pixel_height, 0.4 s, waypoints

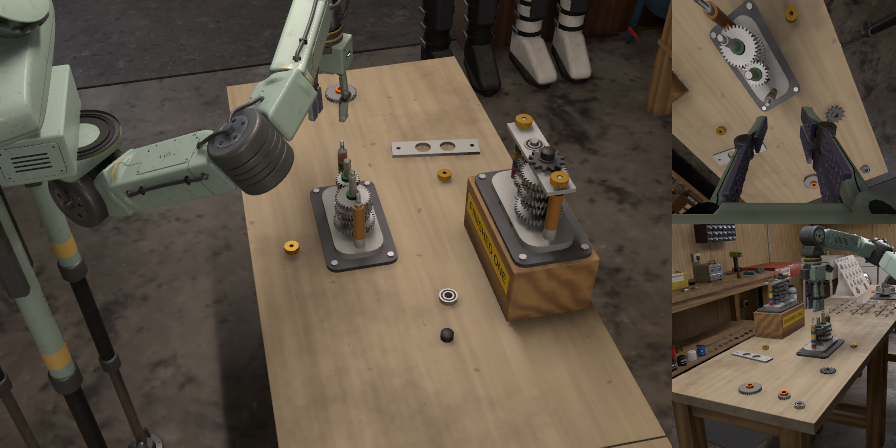R -48 850 1242, 1 100 -1, -93 1 36, 42. Base. Camera 1054, -3 68 74, 100 4 0

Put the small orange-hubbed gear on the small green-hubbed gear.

R306076183501499500500 B500500500
